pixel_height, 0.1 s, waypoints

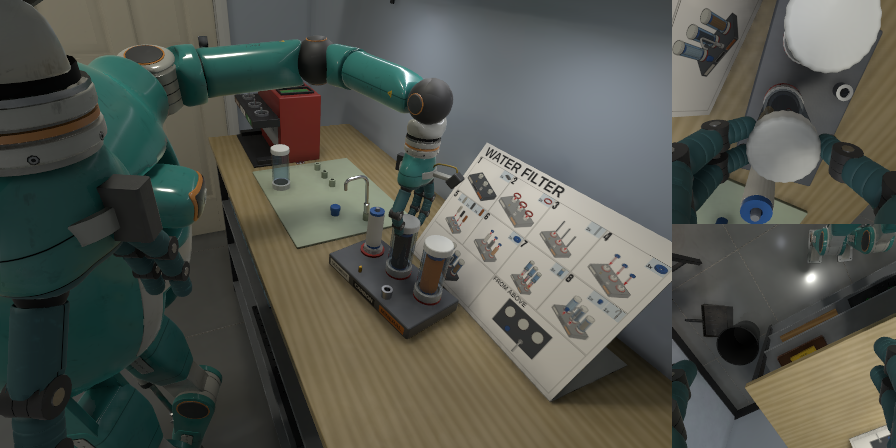R -132 221 163, 0 100 0, 4 0 100, 126, tips 0 -75 146, 12 74 147, -12 74 147. L 160 409 623, 0 100 -1, -64 -1 -77, 43, tips 0 32 145, 12 -28 146, -12 -30 146. Base. Camera 571, 3 56 83, 100 -5 0

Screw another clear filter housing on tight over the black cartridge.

R122353350500500500500 L407221162500498500501t500502500i500498500m500498500 B500500500
